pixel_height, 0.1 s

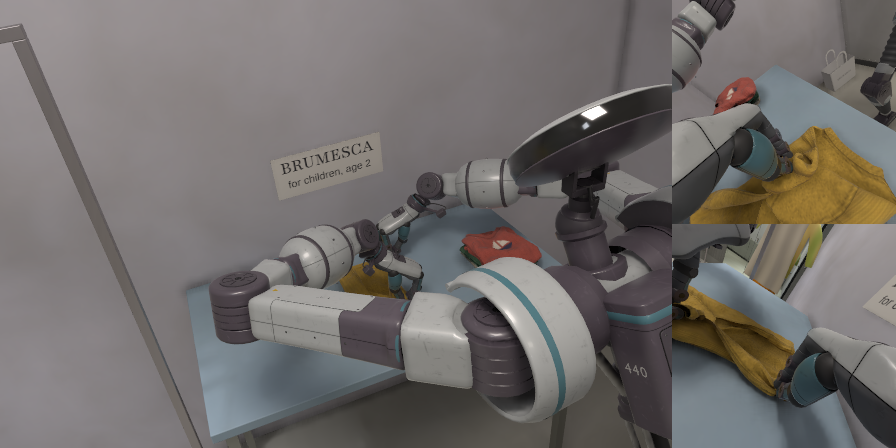R 39 995 1386, -17 98 -3, -97 -18 -17, 0, tips 20 50 153, 31 59 154, 6 59 154. L 62 992 1151, -4 100 -2, -98 -5 -19, 0, tips 23 -50 154, 31 -69 157, 7 -58 154. Base. Camera 1030, -7 53 85, 99 13 0

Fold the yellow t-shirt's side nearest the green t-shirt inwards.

R387250047501495494500t505533485i497480491m501491495 L405300038500500500501t503465484i498528488m500509495 B500500500
